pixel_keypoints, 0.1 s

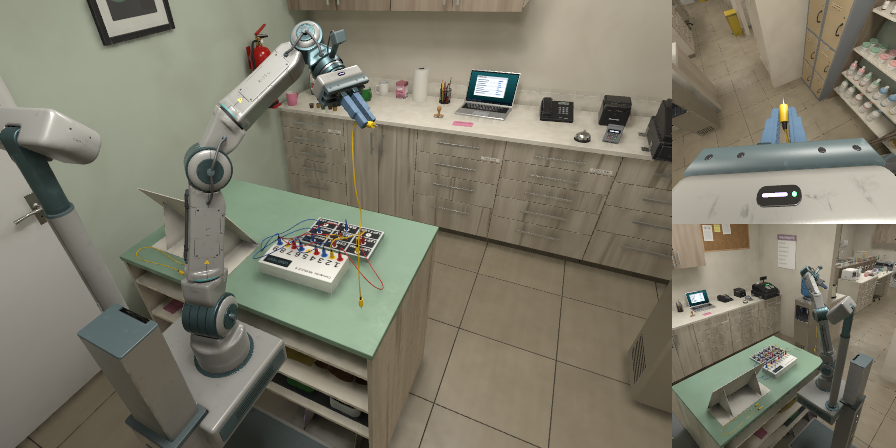R 62 -218 823, 55 81 -20, -77 40 -49, 12. Base. Camera 996, -6 -81 -58

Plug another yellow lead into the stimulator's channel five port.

R497281500532342497525346503 B500500500
